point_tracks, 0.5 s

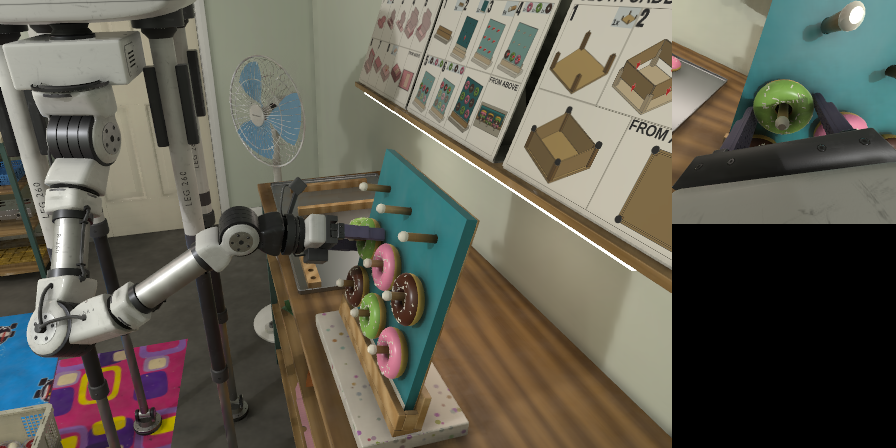R 56 28 873, 95 8 30, 31 -25 -92, 77. Base. Camera 1430, -2 -90 -44
0: (300.5, 234.4, 0.838)
1: (357.2, 245.0, 0.918)
2: (377.5, 232.6, 0.829)
base: (0.000, 0.000, 0.000)

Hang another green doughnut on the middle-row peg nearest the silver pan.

0: (300.4, 234.5, 0.838)
1: (355.8, 245.9, 0.925)
2: (379.1, 231.5, 0.822)
